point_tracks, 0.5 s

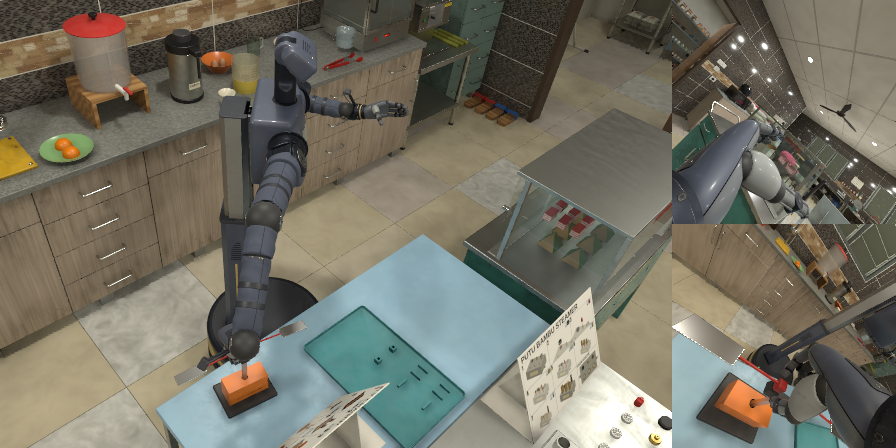R -281 352 1530, 1 66 75, -51 -64 57, 19, tips 15 24 124, 15 71 125, 7 44 69, -10 40 62, -21 38 56. L 224 -426 2211, 51 54 -66, -82 53 -20, 96, tips 15 12 123, 21 -106 124, 4 -106 125, -13 -107 122, -28 -104 102. Base. Camera 2308, 9 -74 -67
0: (224.8, 329.8, 1.439)
1: (234.5, 358.1, 1.519)
2: (228.7, 347.1, 1.541)
3: (0.015, 0.024, 0.124)
4: (0.015, 0.071, 0.125)
5: (0.007, 0.044, 0.069)
6: (-0.010, 0.040, 0.062)
7: (-0.021, 0.038, 0.056)
10: (375.0, 102.4, 2.291)
11: (380.2, 121.9, 2.199)
12: (403.9, 107.5, 2.223)
13: (0.015, 0.012, 0.123)
14: (0.021, -0.106, 0.124)
15: (0.004, -0.106, 0.125)
16: (-0.013, -0.107, 0.122)
17: (-0.028, -0.104, 0.102)
base: (0.000, 0.000, 0.000)

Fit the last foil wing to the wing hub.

0: (224.5, 325.6, 1.428)
1: (236.3, 358.1, 1.500)
2: (226.2, 339.0, 1.537)
3: (0.015, 0.004, 0.124)
4: (0.015, 0.089, 0.125)
5: (0.006, 0.044, 0.073)
6: (-0.010, 0.040, 0.066)
7: (-0.021, 0.038, 0.059)
